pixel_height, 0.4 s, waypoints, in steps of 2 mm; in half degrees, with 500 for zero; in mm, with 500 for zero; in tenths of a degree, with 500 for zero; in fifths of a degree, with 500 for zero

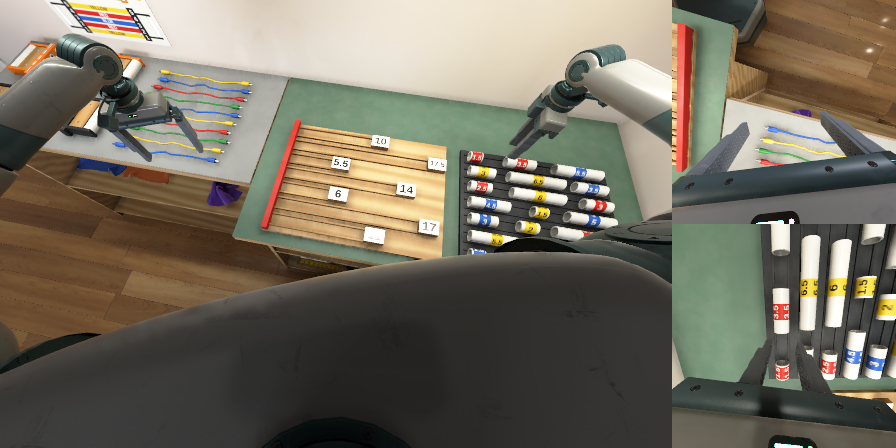R 535 635 504, 0 100 -1, -34 -1 -94, 42. L -446 585 454, 0 100 0, -98 0 -21, 128. Base. Head -12 68. Camera 1533, 0 93 38, 100 0 0

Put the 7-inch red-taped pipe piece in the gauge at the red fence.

R531151444501482500500 L173150474 B500500500 E501500
